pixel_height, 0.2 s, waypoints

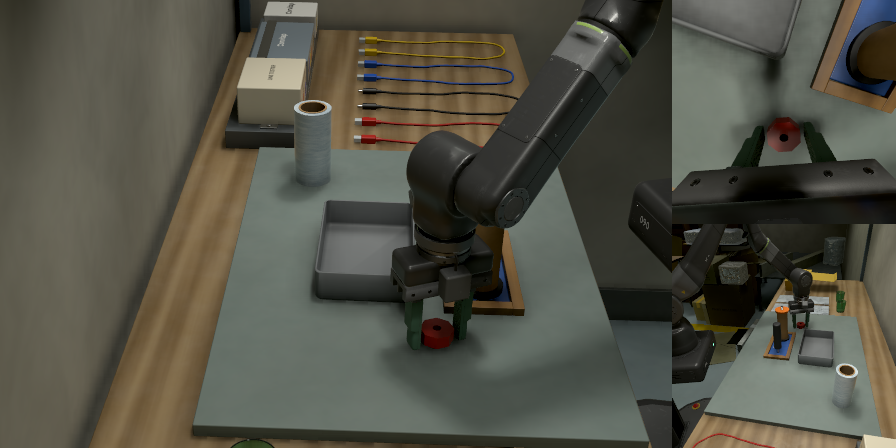R 130 720 930, 0 100 0, 94 0 34, 50. Camera 755, 0 52 85, 100 -1 0

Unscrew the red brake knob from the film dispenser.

R436332035500500500508
